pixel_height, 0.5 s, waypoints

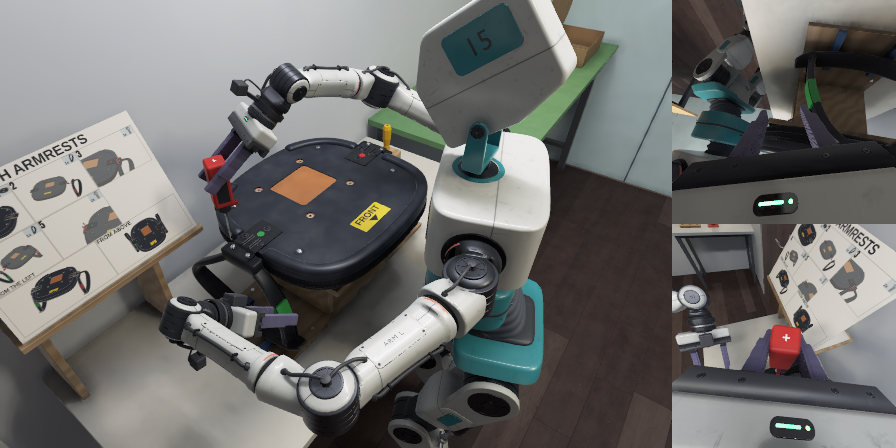R -279 563 784, -68 65 -33, -44 0 90, 42. L -146 816 629, 54 66 52, -82 28 50, 60. Base. Camera 1057, -2 66 75, 100 3 0

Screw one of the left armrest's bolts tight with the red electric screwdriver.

R210184484500500500490 L279315242 B500500500
